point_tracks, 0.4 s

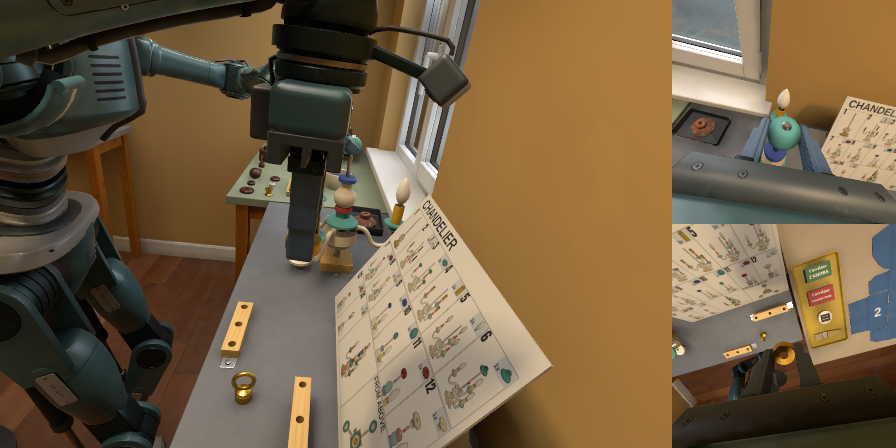R -27 9 302, -13 90 42, -6 42 -91, 29. L 36 -174 794, 75 59 30, 2 43 -90, 40. Base. Camera 483, 12 -90 -42
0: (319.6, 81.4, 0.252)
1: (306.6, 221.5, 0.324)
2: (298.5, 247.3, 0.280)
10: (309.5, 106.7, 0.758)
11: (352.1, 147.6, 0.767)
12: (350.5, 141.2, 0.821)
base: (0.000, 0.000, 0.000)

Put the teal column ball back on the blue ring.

0: (319.5, 81.0, 0.252)
1: (304.4, 228.0, 0.311)
2: (301.1, 238.5, 0.293)
10: (307.1, 130.0, 0.779)
11: (348.8, 168.5, 0.791)
12: (347.7, 162.2, 0.836)
